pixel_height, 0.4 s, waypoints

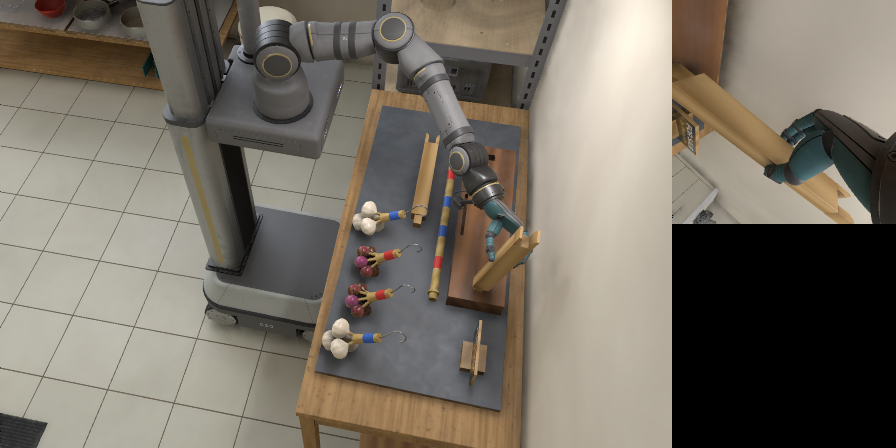R 323 1015 623, -24 24 -94, 97 11 -22, 31, tips 12 17 104, 17 59 105, 3 61 106. Base. Camera 1219, 0 82 57, 100 0 0

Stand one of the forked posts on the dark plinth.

R494249202484500490485t503521495i500486496m500493497 B501500500
